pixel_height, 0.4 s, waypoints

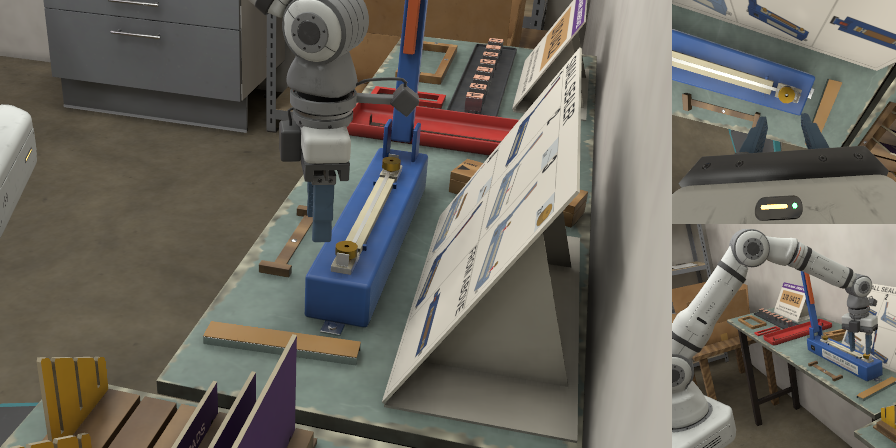R -1 477 898, 0 100 1, 12 1 -99, 48. Base. Camera 592, 2 47 88, 100 -4 0

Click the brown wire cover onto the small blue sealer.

R285274088500531501500 B500500500
